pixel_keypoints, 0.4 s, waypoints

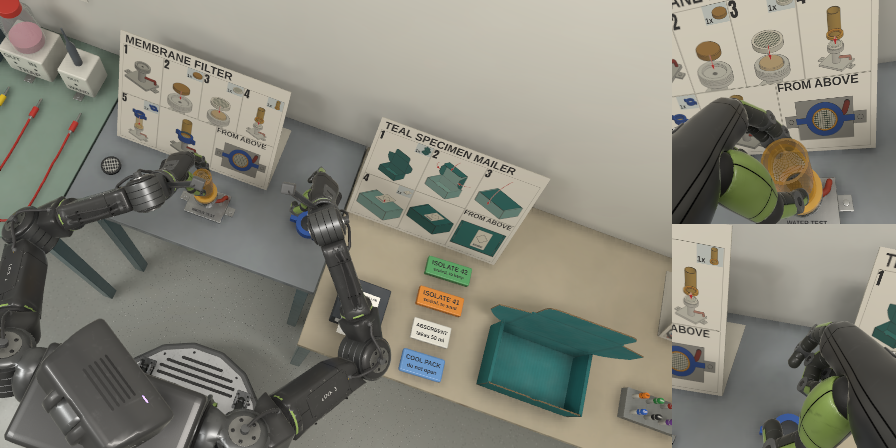R -79 -73 1340, -52 7 85, 49 -79 37, 36, tips 15 12 113, 15 82 113, 6 43 74, -10 40 66, -21 39 59. L -314 -102 1370, 27 30 91, 2 95 -32, 38, tips 15 -19 124, 23 -71 125, 6 -72 125, -10 -43 56, -22 -41 51. Base. Camera 1453, 13 -32 -94

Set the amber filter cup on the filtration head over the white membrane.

R491441500458468499472435501t500500500i500501500m500501500r500500500l500500499 L340405506366448507367423503t501487498i499506499m500506499r500500500l500500500 B500501500
